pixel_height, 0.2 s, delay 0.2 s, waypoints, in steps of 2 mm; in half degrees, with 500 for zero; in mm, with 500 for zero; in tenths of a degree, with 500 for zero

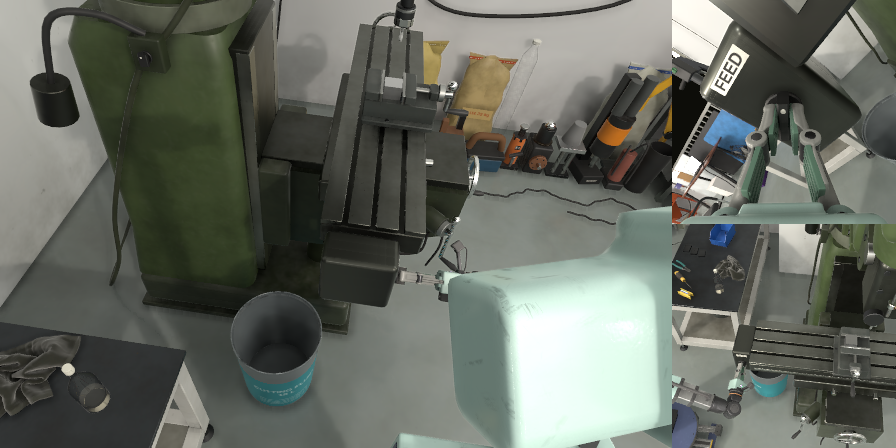R 237 888 614, -99 0 12, 8 77 63, 11. Base. Camera 1778, 6 75 66, 100 -8 0

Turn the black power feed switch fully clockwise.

R404275445496501501489 B500500500
